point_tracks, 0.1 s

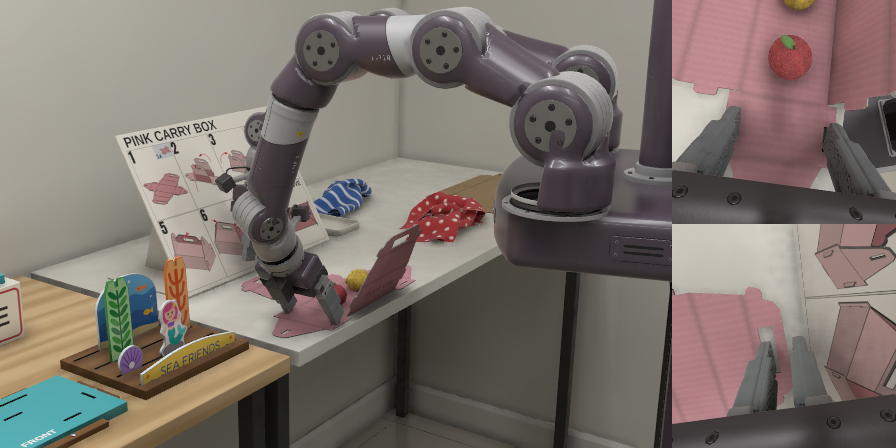R -144 56 1698, -10 99 13, -84 -16 51, 19. L -39 134 1515, 31 65 69, 84 15 -52, 80. Base. Camera 561, 0 -96 -27
0: (260.9, 188.0, 1.682)
1: (263.2, 256.3, 1.688)
2: (246.0, 252.5, 1.708)
10: (284.4, 260.4, 1.432)
11: (337.1, 313.4, 1.489)
12: (285.5, 301.0, 1.541)
base: (0.000, 0.000, 0.000)

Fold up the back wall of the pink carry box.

0: (260.8, 188.5, 1.682)
1: (263.2, 256.8, 1.688)
2: (245.9, 253.0, 1.708)
10: (285.5, 264.5, 1.435)
11: (338.2, 317.9, 1.490)
12: (286.9, 305.3, 1.544)
